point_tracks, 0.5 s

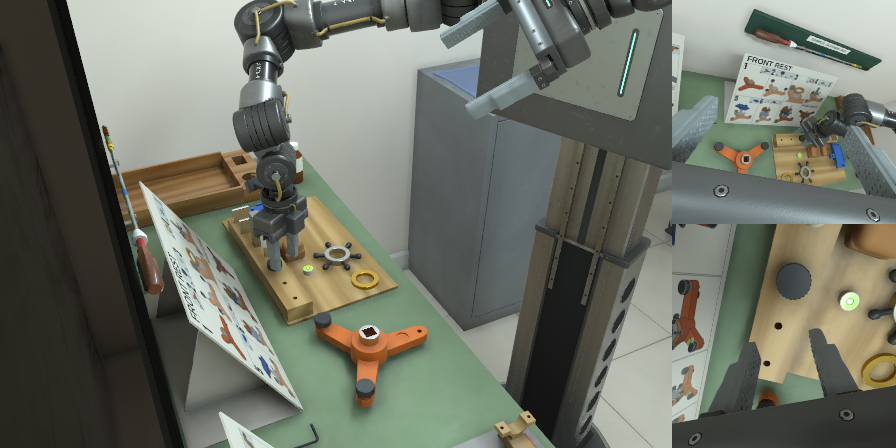R -102 66 1233, 2 83 56, 55 -47 69, 44. L 146 -173 702, -81 42 40, -13 -80 58, 110. Base. Camera 843, -2 -83 -56
0: (279.0, 204.9, 1.166)
1: (273.3, 264.7, 1.211)
2: (292.9, 248.3, 1.255)
10: (566.6, 9.4, 0.654)
11: (450.5, 33.1, 0.740)
12: (479.5, 109.5, 0.665)
base: (0.000, 0.000, 0.000)

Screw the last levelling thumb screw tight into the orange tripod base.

0: (267.5, 198.0, 1.202)
1: (266.2, 257.3, 1.245)
2: (278.5, 239.5, 1.294)
10: (566.9, 9.5, 0.653)
11: (450.8, 33.3, 0.740)
12: (479.9, 109.7, 0.664)
